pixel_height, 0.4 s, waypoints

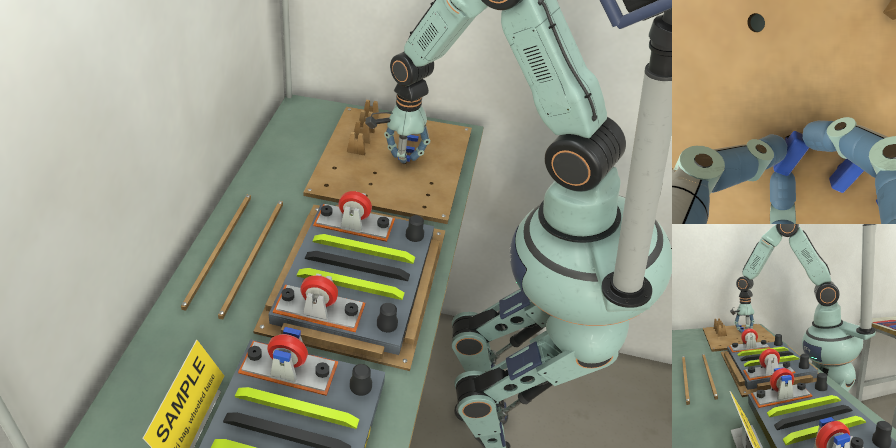R 177 1049 1381, 0 100 0, 28 0 96, 20, tips 0 -7 145, 21 11 146, -21 11 146. Base. Camera 1074, 1 68 73, 100 -1 0

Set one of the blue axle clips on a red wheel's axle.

R397151068500501500485t500504498i492496497m508496497 B500500500
